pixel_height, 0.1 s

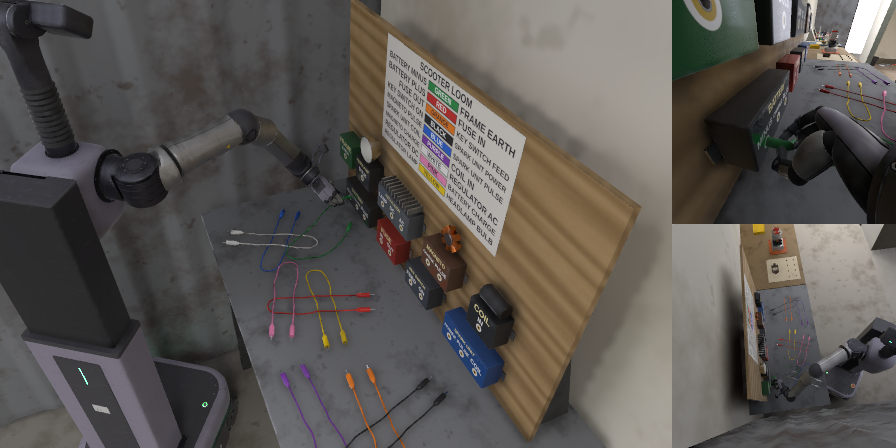R 26 993 1286, 71 68 19, 25 0 -97, 0, tips 10 30 90, 15 47 93, 6 37 53, -8 36 47. Base. Camera 1062, 0 65 76, 100 0 0

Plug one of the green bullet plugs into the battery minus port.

R347198069500499500501t508523484i506475480m500500500 B500500500
